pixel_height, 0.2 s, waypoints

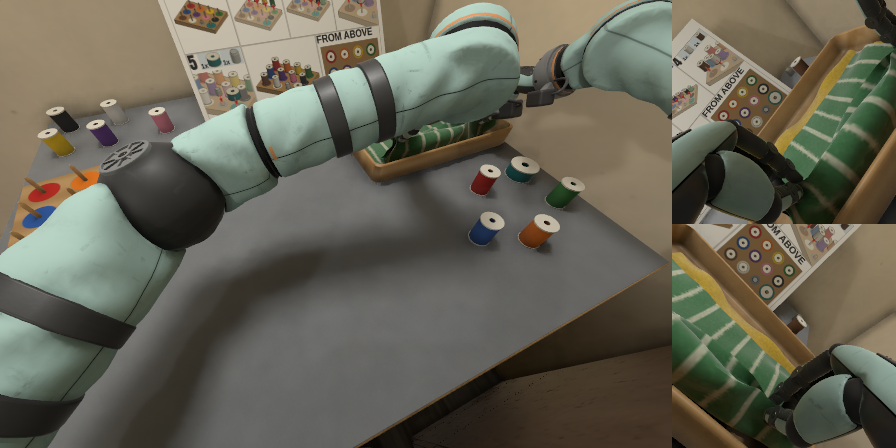R 269 265 442, -6 98 16, -33 -17 93, 0, tips 14 37 102, 18 49 106, 4 48 105. L 109 259 376, -3 99 17, 17 17 -97, 0, tips 13 -37 102, 19 -47 105, 3 -47 104. Base. Head 0 28. Camera 314, 0 80 60, 100 0 0

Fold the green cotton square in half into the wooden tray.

R480119047498500499500t504531480i498472484m499489494 L400138052498500500500t505470480i497525486m501509495 B500500500
